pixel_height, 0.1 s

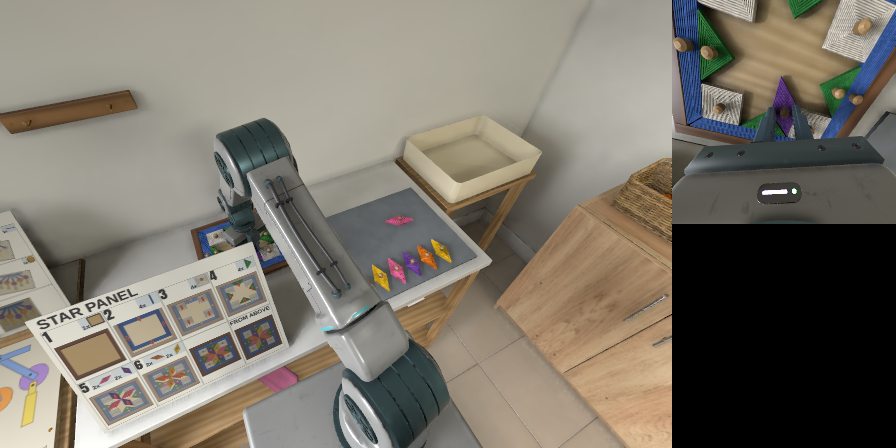R -259 768 571, 0 100 0, 66 0 76, 23. Base. Camera 798, 0 75 66, 100 0 0

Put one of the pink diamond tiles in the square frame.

R251247038 B500500500
